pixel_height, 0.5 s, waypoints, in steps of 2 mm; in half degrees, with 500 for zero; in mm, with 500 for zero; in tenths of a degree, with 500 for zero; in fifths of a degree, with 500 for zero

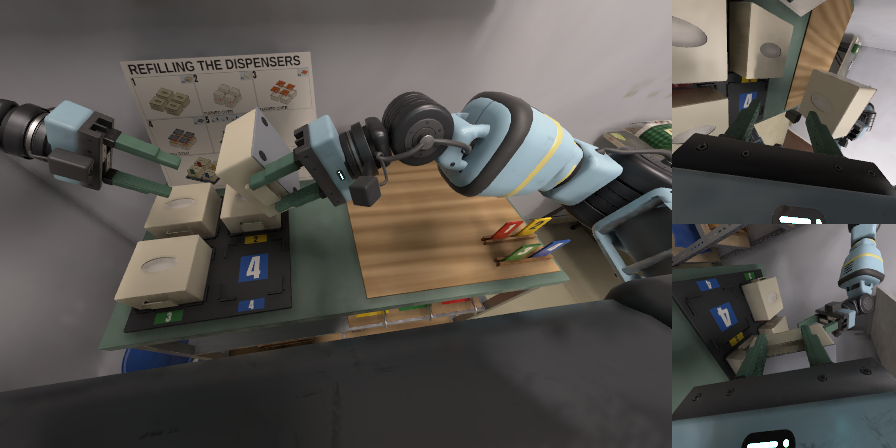R -93 240 224, -91 40 -13, -40 -91 -6, 47. L -281 259 278, 77 63 11, 62 -78 9, 65. Base. Head -8 55. Camera 1303, 0 82 57, 100 0 0

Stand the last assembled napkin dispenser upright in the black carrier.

R291161545493501547483 L218170540507500450500 B500501500 E501499
